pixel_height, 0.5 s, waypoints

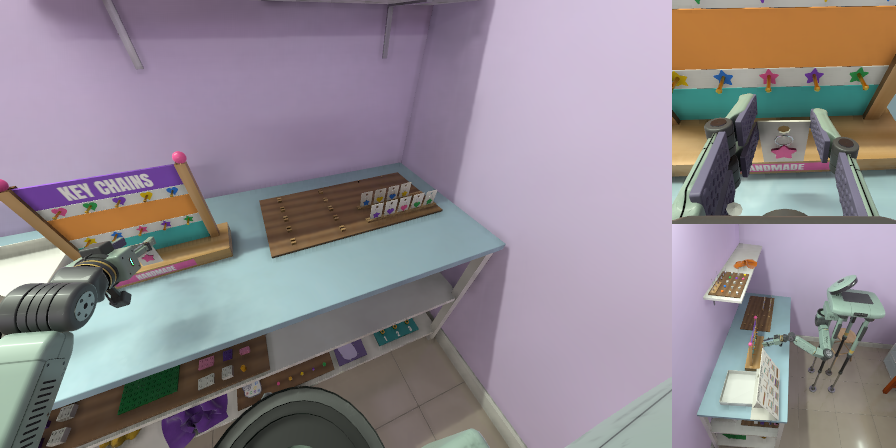R -484 398 370, -33 40 86, 93 1 36, 45. Base. Head -21 42. Camera 545, 0 66 75, 100 0 0

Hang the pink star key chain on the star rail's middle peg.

R133235141504499501496 B500500500 E501500
